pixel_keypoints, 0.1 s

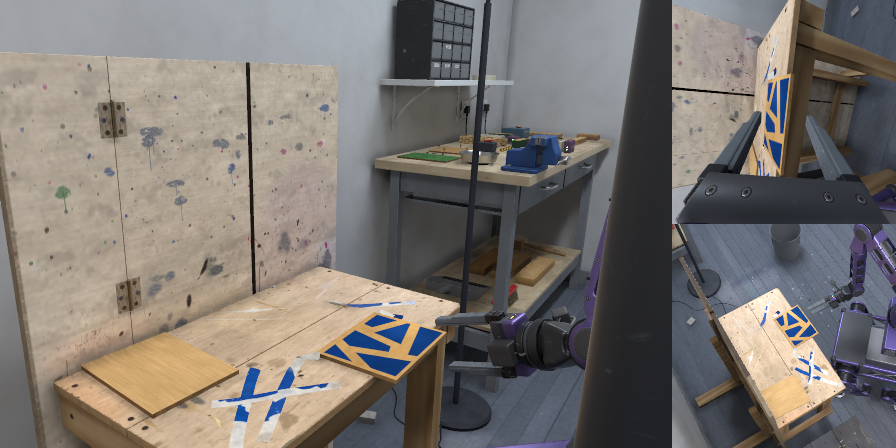R 184 191 864, -62 16 77, 31 95 5, 66. Camera 436, 1 -96 -26

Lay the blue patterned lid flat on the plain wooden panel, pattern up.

R662681531591646527606714527
